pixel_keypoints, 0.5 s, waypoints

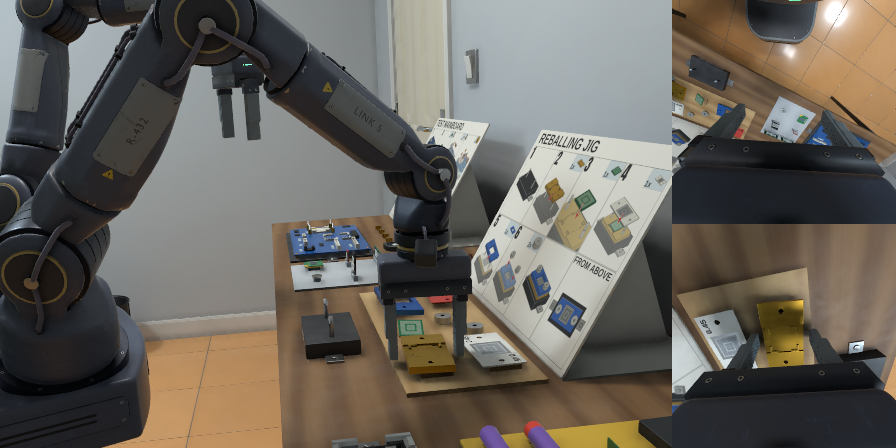R 114 156 845, 6 98 19, -100 6 0, 72. L -161 -155 1122, 6 98 19, -48 -14 87, 110. Camera 349, -6 -98 -19

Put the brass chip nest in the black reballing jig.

R585544500614678500562683500 L398252500391360500418363500
